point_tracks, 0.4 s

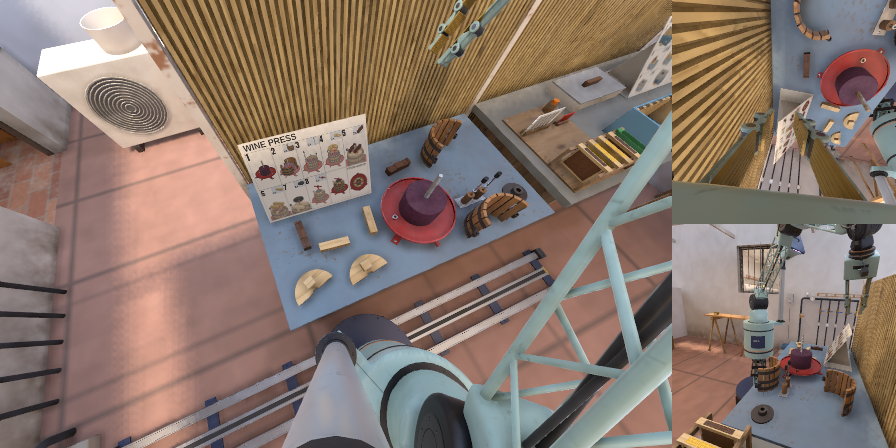R 288 -466 596, -48 42 77, 31 90 -29, 41. Base. Head 45 66. Camera 1549, 0 -41 -91
0: (488.6, -6.6, 0.503)
1: (438.0, 40.4, 0.605)
2: (448.4, 55.7, 0.587)
base: (0.000, 0.000, 0.000)
head: (0.779, 1.149)

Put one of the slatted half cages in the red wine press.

0: (483.4, 9.2, 0.561)
1: (445.0, 56.6, 0.671)
2: (460.6, 67.6, 0.654)
